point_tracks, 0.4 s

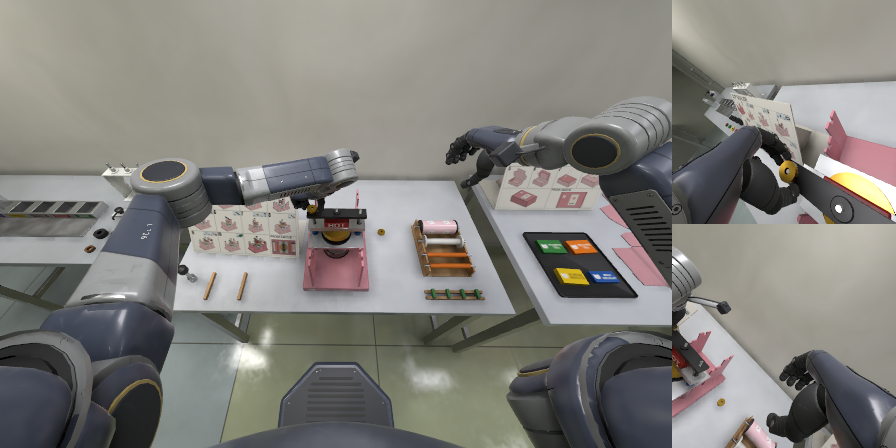R 270 -116 490, -6 40 91, -25 -89 37, 49, tips 15 15 124, 21 79 126, 4 79 126, -12 79 122, -27 81 109. L -74 -49 688, 1 62 79, 82 44 -36, 34, tips 15 -22 124, 24 -71 126, 7 -71 125, -10 -41 61, -22 -40 55. Base. Head 0 52. Camera 1511, 0 -61 -79
0: (498.5, 126.2, 0.380)
1: (465.6, 182.8, 0.477)
2: (451.4, 157.5, 0.503)
3: (0.015, 0.015, 0.124)
4: (0.021, 0.079, 0.126)
5: (0.004, 0.079, 0.126)
6: (-0.012, 0.079, 0.122)
7: (-0.027, 0.081, 0.109)
10: (306.4, 176.8, 0.593)
11: (317.7, 210.9, 0.678)
12: (304.0, 203.6, 0.698)
13: (0.015, -0.022, 0.124)
14: (0.024, -0.071, 0.126)
15: (0.007, -0.071, 0.125)
16: (-0.010, -0.041, 0.061)
17: (-0.022, -0.040, 0.055)
base: (0.000, 0.000, 0.000)
head: (0.000, 0.908)

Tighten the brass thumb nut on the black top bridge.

0: (498.4, 126.2, 0.380)
1: (465.7, 182.8, 0.477)
2: (451.4, 157.5, 0.503)
6: (-0.012, 0.080, 0.122)
10: (306.2, 176.5, 0.593)
11: (316.2, 211.8, 0.675)
12: (305.5, 202.2, 0.700)
16: (-0.010, -0.041, 0.064)
17: (-0.021, -0.039, 0.059)
head: (-0.003, 0.906)
